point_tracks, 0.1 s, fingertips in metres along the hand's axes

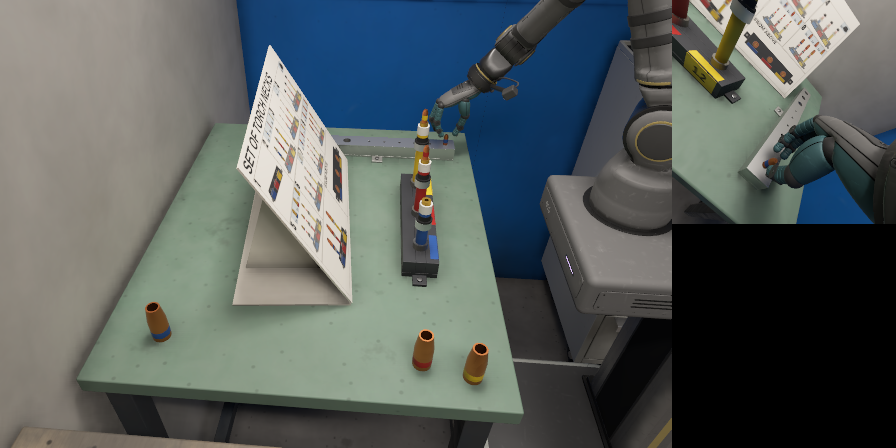R 246 -204 1118, 0 77 64, -100 -5 7, 18, tips 13 24 105, 20 54 105, 5 55 105. Base. Camera 627, 0 -77 -64
0: (455.4, 78.1, 1.040)
1: (456.0, 130.3, 1.116)
2: (438.5, 129.6, 1.119)
3 thumb: (0.013, 0.024, 0.105)
4 index: (0.020, 0.054, 0.105)
5 middle: (0.005, 0.055, 0.105)
base: (0.000, 0.000, 0.000)

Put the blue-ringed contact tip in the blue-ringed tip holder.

0: (454.3, 84.3, 1.050)
1: (454.8, 135.6, 1.126)
2: (437.6, 135.0, 1.128)
3 thumb: (0.013, 0.024, 0.104)
4 index: (0.020, 0.054, 0.106)
5 middle: (0.005, 0.054, 0.105)
